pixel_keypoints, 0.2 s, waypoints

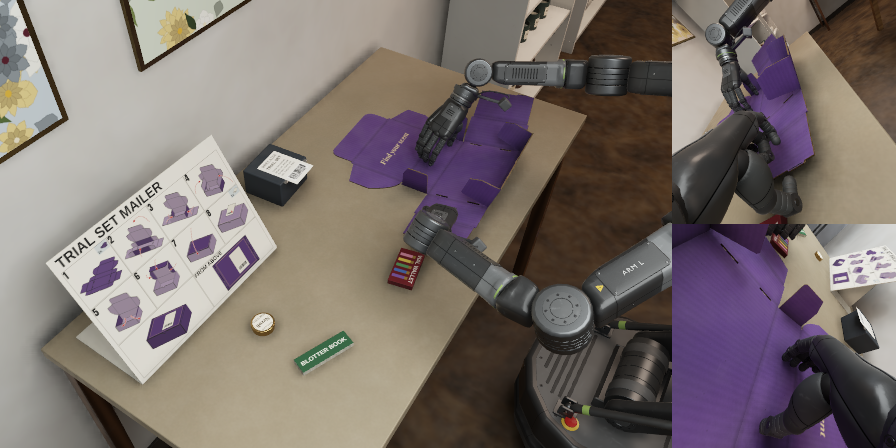R 274 -192 1658, -12 62 78, -64 55 -54, 82, tips 15 -2 124, 21 95 125, 4 94 125, -12 95 122, -28 96 107. L 245 35 1432, 9 51 86, -36 82 -45, 29, tips 16 -17 107, 16 -77 107, 6 -44 75, -10 -40 66, -21 -39 60. Base. Camera 1089, 0 -69 -73

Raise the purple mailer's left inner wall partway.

R614343506612383503593405507t500507501i499500500m500500500r500500500l500499500 L620492512615537517620513512t500500499i500501501m500500500r500500500l500499500 B500500500
